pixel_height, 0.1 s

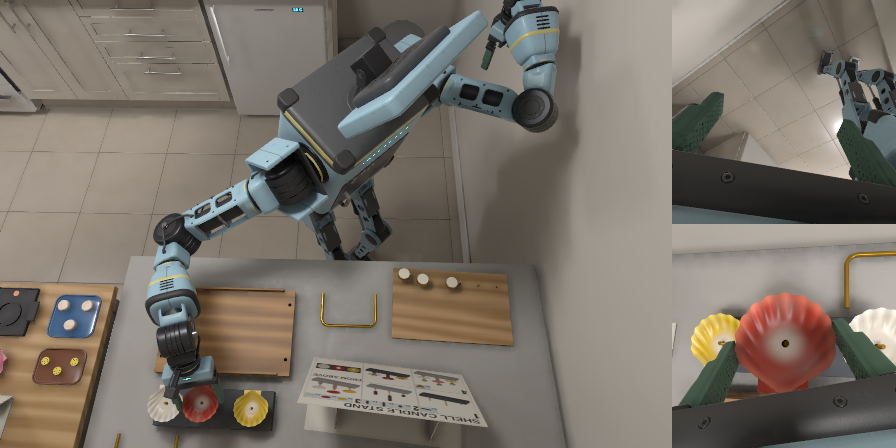R -358 1209 131, 9 84 -53, -98 -1 -18, 89. L 455 1003 1061, -1 100 1, -73 0 -68, 110. Base. Camera 1378, -2 89 45, 100 2 0

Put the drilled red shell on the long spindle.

R200400163500500500497 L497054374
